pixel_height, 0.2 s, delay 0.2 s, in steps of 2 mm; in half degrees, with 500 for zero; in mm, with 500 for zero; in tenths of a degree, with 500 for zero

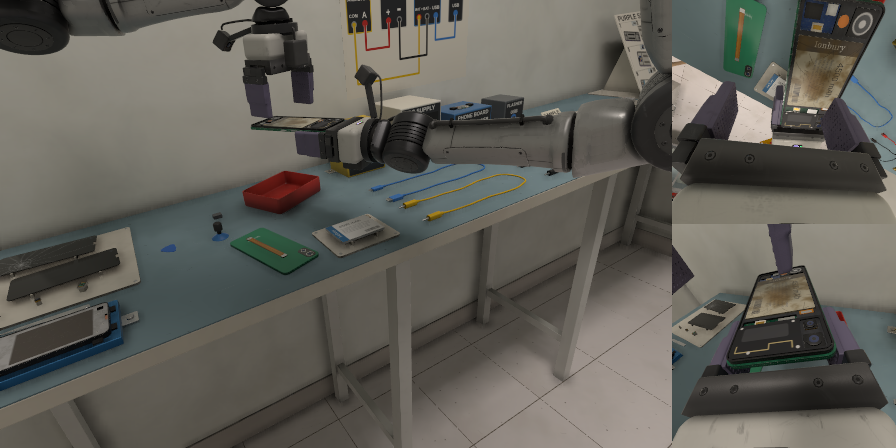R -51 180 694, -86 0 51, 51 1 86, 74. L -98 113 676, -4 100 3, 57 0 82, 94. Base. Camera 1193, -4 45 89, 100 9 0

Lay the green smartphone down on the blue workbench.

R316135507500500500486 L292098539496492495500 B500500500
